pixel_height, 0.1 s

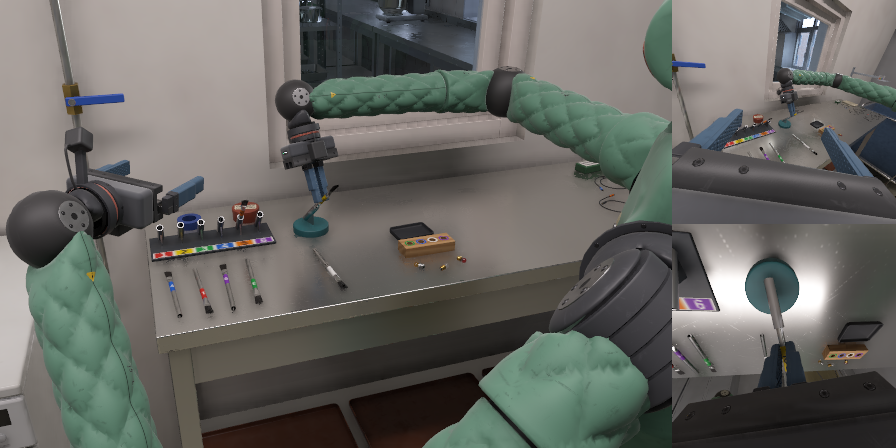R -33 522 1210, 25 90 -35, 82 0 58, 8. L -250 319 809, 32 7 94, 94 8 -33, 110. Camera 618, 0 44 90, 100 0 0

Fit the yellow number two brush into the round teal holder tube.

R319196095500500500524 L158176299500500500500
